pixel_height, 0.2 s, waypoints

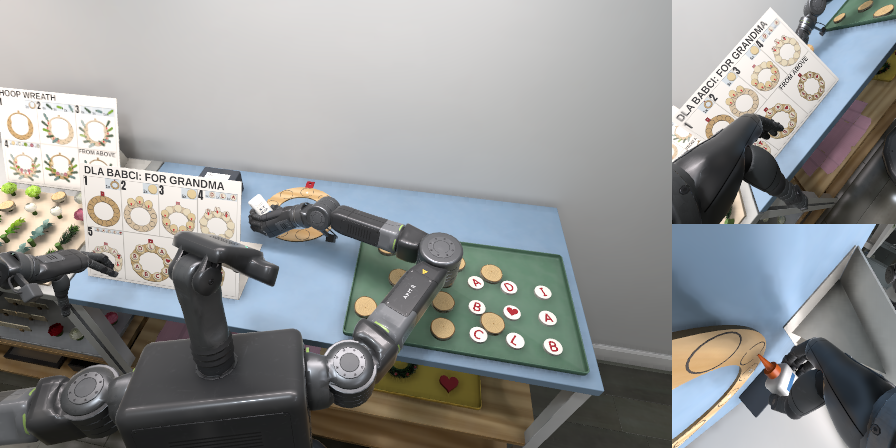R -208 823 857, -51 25 82, -74 35 -57, 38, tips 16 19 125, 20 72 125, 4 72 126, -12 71 122, -28 68 109. L -538 735 531, 3 100 3, -52 4 -86, 96, tips 15 12 123, 21 -106 124, 4 -106 125, -13 -107 122, -28 -104 102. Base. Camera 880, -1 71 70, 100 1 0

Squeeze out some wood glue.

R266213060500500500485t500512498i501493499m500497499r500499500l500500500 L088290146500500500500 B500500500
